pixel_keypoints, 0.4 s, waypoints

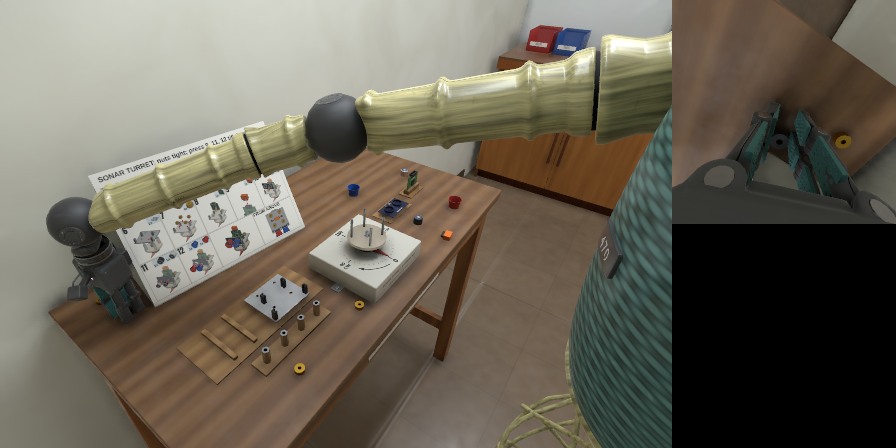R -445 175 822, 2 78 63, -91 -25 34, 23. Base. Camera 648, 0 -81 -59

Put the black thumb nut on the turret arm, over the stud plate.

R265566489291628495285623486 B500500500
